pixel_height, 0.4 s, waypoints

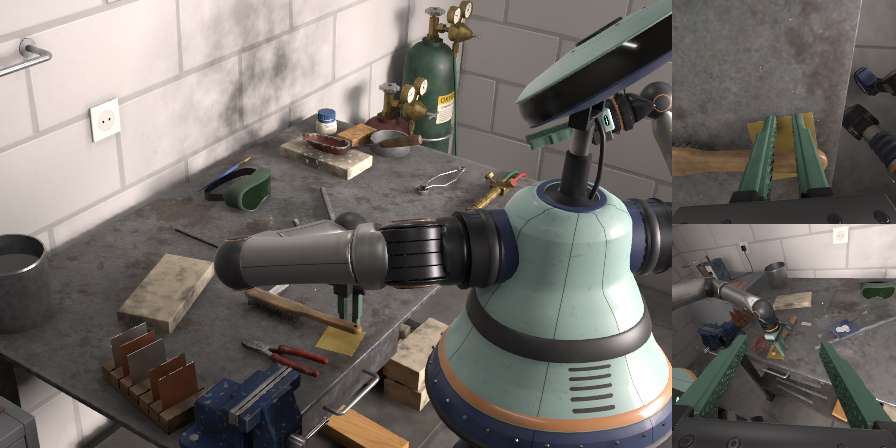R 390 709 1545, -92 38 0, 13 32 94, 80. L 62 1090 1484, 4 100 8, 89 0 -45, 16. Camera 1107, 2 50 86, 100 -3 0

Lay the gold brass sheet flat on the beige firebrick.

R534140398 L349324014
